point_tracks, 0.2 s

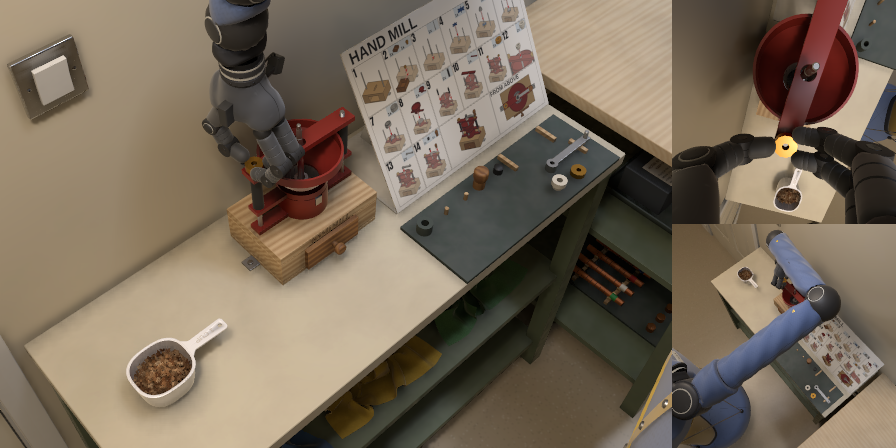R -122 -86 1201, 0 63 78, 83 44 -35, 17, tips 0 -21 158, 15 18 160, -15 19 160. Base. Camera 1095, 0 -63 -78
0: (245.8, 104.8, 1.108)
1: (242.7, 159.9, 1.207)
2: (262.7, 170.3, 1.194)
3: (0.000, -0.021, 0.158)
4: (0.015, 0.018, 0.160)
5: (-0.015, 0.019, 0.160)
base: (0.000, 0.000, 0.000)

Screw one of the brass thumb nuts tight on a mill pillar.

0: (246.6, 104.3, 1.108)
1: (249.7, 159.6, 1.208)
2: (256.8, 169.1, 1.196)
3: (0.000, -0.015, 0.155)
4: (0.015, 0.013, 0.157)
5: (-0.015, 0.013, 0.157)
